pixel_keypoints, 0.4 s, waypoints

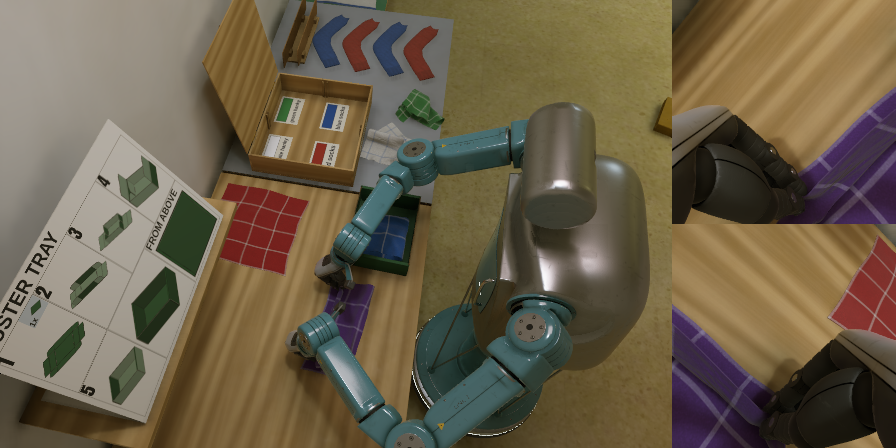R 10 161 1325, 36 58 73, -89 -3 46, 0, tips 15 40 125, 21 49 125, 6 47 126. L -53 319 1230, 36 58 74, 88 5 -47, 0, tips 13 -43 124, 21 -50 125, 5 -47 126. Base. Camera 1256, 0 -52 -85

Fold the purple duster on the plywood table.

R482554505503590504497589504t503532485i497480490m499489494 L454661505478694503472692503t506471486i498519490m500511494 B500500500
